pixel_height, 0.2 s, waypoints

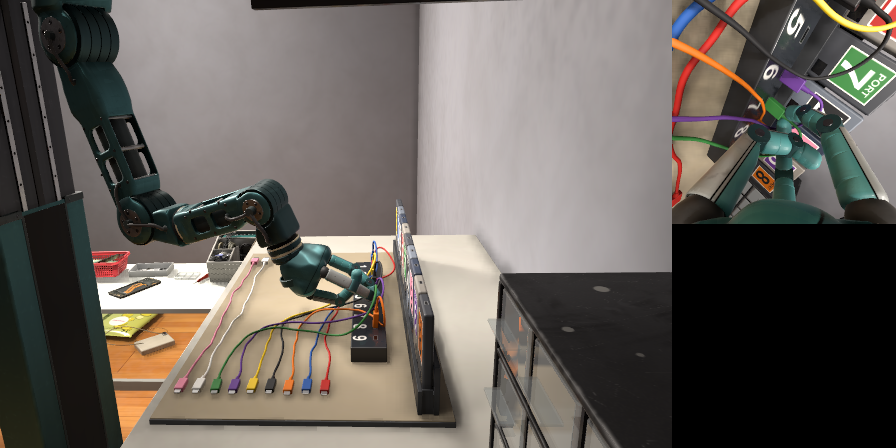R 46 367 822, 88 47 -5, 47 -88 -3, 17, tips 0 29 107, 9 5 154, -9 5 154. Base. Camera 436, -1 27 96, 100 3 0

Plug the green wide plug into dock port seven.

R368298068500500500485t500500498i488493493m512493492 B500500500
